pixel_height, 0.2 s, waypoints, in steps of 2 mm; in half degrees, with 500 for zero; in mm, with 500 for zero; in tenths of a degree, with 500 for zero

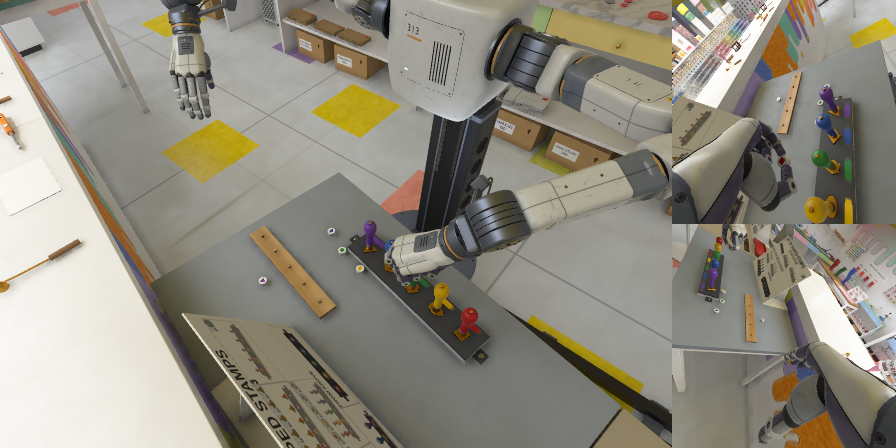R -327 525 826, 0 100 0, 7 0 -100, 96, tips 15 -12 123, 21 106 124, 4 106 125, -13 107 122, -28 104 102. L 108 641 401, 0 100 0, 97 0 -24, 6, tips 18 -31 107, 18 -60 108, 6 -45 63, -10 -43 56, -22 -41 51. Base. Camera 1638, -4 77 63, 100 5 0

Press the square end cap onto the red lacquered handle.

R207097556500500500500r500500500 L425281498500490500494t500496498i501505497m500500500r500500500l501500500 B500500500
